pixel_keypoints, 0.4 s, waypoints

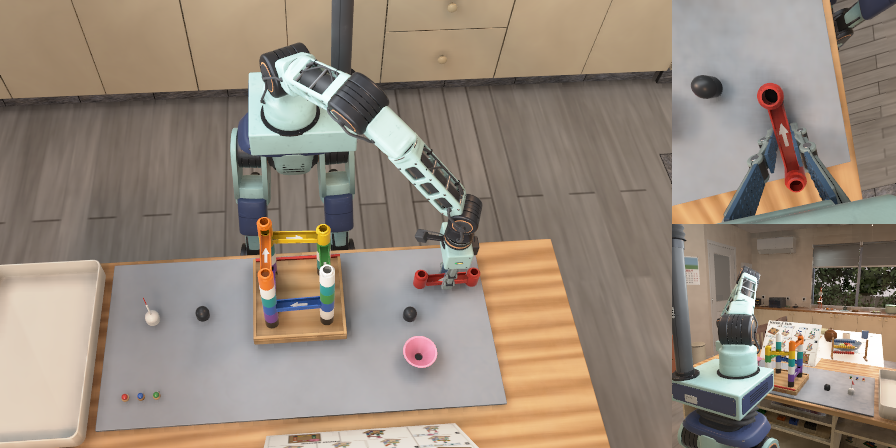R 274 132 1723, -1 55 84, -6 -84 55, 23. Base. Camera 1541, 1 -55 -83

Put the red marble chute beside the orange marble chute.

R588506429582553437581542430 B500500500
